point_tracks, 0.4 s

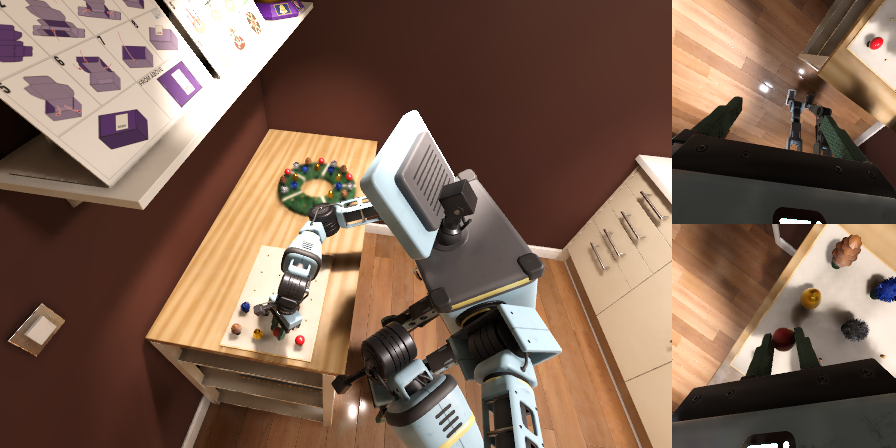R -181 334 976, -30 78 55, -63 -59 50, 29. L 81 352 677, -3 68 73, -18 -73 66, 110. Base. Camera 1837, 3 -68 -73
0: (285.2, 305.7, 0.911)
1: (281.3, 336.4, 0.964)
2: (272.7, 324.3, 0.989)
10: (380.4, 366.7, 0.589)
11: (365.3, 355.4, 0.720)
12: (380.9, 420.1, 0.634)
base: (0.000, 0.000, 0.000)

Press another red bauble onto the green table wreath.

0: (290.0, 282.3, 0.893)
1: (282.0, 310.4, 0.956)
2: (279.0, 305.2, 0.966)
10: (380.6, 366.7, 0.589)
11: (365.4, 355.4, 0.720)
12: (381.1, 420.1, 0.634)
